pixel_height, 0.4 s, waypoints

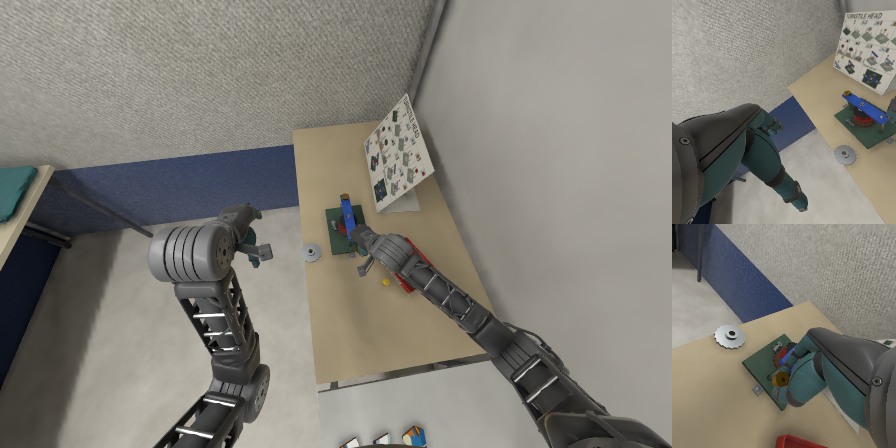R 74 706 270, 0 100 1, -47 0 88, 11, tips 15 28 124, 16 62 125, 7 45 63, -10 42 56. L -182 469 203, 0 100 0, 15 0 -99, 96, tips 15 12 123, 21 -106 124, 4 -106 125, -13 -107 122. Base. Head -9 63. Camera 849, 0 89 46, 100 0 0

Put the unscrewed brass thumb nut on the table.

R360265109499446500489t502517495i503484494m500500500r500500500 L255237380 B500500500 E500500
